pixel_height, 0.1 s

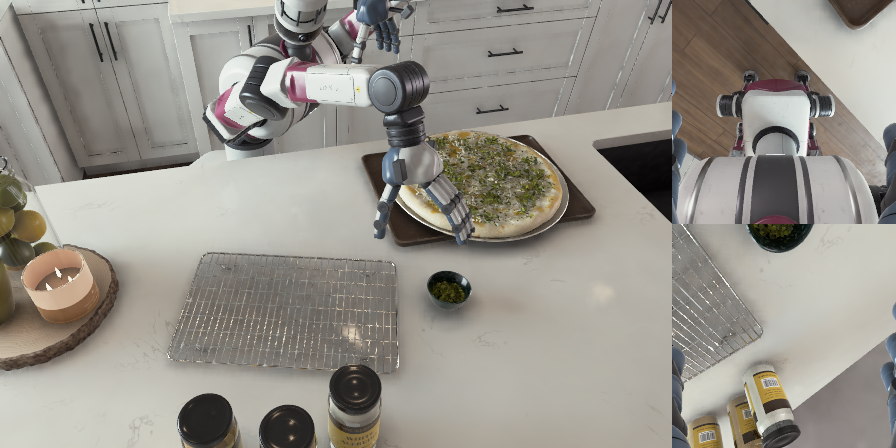R 139 603 638, 19 90 -40, 87 -34 -35, 126, tips 0 -75 145, 23 74 147, 0 74 147, -23 74 147. L 87 570 1214, 1 100 -4, -58 -3 -81, 126, tips 0 76 145, 23 -74 147, 0 -74 147, -23 -74 147. Camera 801, 0 68 73, 100 0 0

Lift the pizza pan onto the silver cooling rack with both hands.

R418221195513502494500t500500500i500500500m500500500r500500500 L388055228486517495500
